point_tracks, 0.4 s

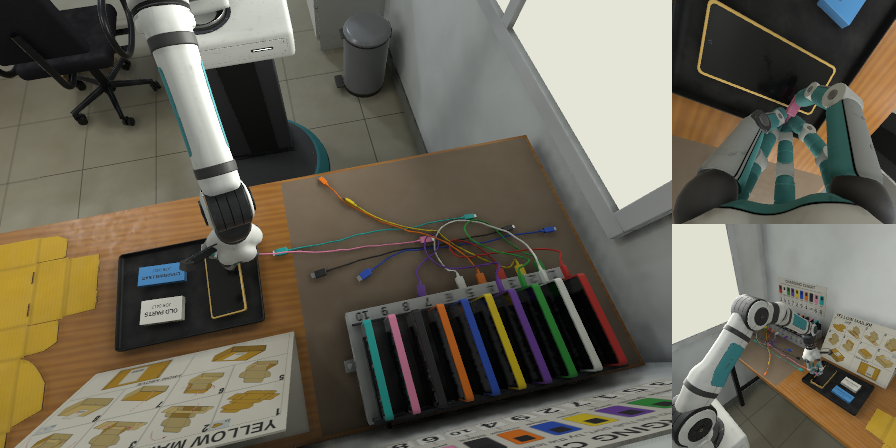R -218 70 764, -19 39 90, 24 -87 43, 2, tips 0 -7 148, 34 -12 146, 8 8 146, -3 8 151, -8 -1 151. Base. Camera 1599, -2 -39 -92
0: (233.3, 234.9, 0.656)
1: (235.7, 258.8, 0.759)
2: (239.3, 249.8, 0.769)
3: (0.000, -0.007, 0.148)
4: (0.034, -0.012, 0.146)
5: (0.008, 0.008, 0.146)
6: (-0.003, 0.008, 0.151)
7: (-0.008, -0.001, 0.151)
base: (0.000, 0.000, 0.000)

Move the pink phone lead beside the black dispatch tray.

0: (217.1, 234.5, 0.655)
1: (221.8, 257.7, 0.759)
2: (225.5, 249.6, 0.767)
3: (0.000, 0.004, 0.142)
4: (0.029, -0.010, 0.144)
5: (0.001, 0.002, 0.141)
6: (0.005, -0.007, 0.143)
7: (0.009, 0.003, 0.143)
